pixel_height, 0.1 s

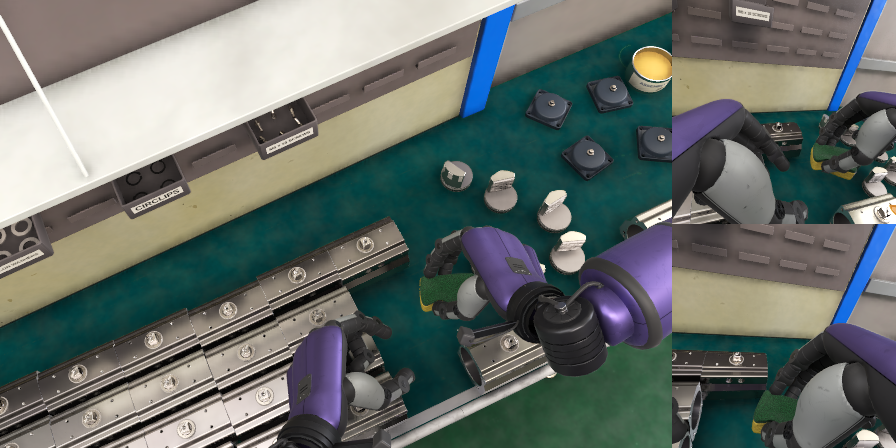R 157 1163 408, -38 92 5, 1 -5 100, 43, tips 26 44 219, 42 112 220, 11 114 220, -17 71 113, -37 69 102. L 58 1127 274, 65 71 27, 41 -3 -91, 34, tips 26 -40 218, 27 -124 220, 11 -76 130, -17 -71 115, -37 -68 104. Camera 1322, -3 91 42, 100 3 0

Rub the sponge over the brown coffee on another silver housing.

R462288170499483501485t500506499i499496499m500496499r500500500l501500500 L392354195500500500499t500500500i500501500m500500500r500500500l500500500
